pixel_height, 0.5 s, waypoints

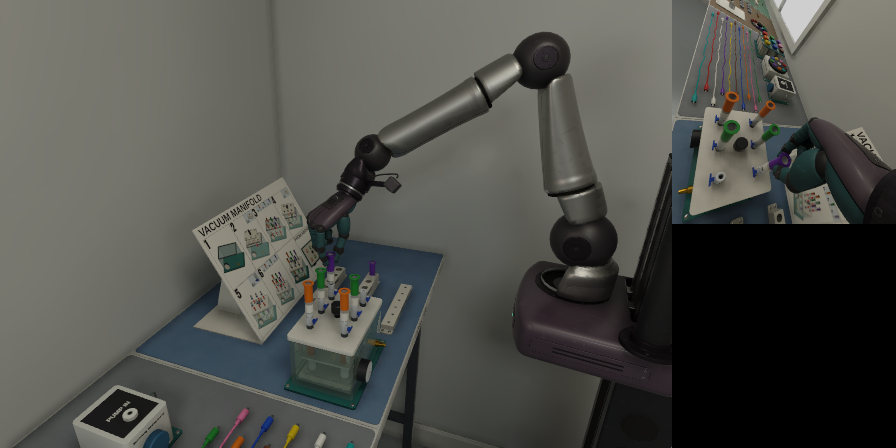R -19 421 812, -3 100 -2, -84 -3 -55, 2, tips 15 34 124, 16 57 126, 7 45 63, -10 43 56, -22 42 51. Base. Camera 643, 0 39 92, 100 1 0

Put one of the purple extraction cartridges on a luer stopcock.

R329261213500500500498t504531486i505470485m500500500r500499500l500500500 B500500500
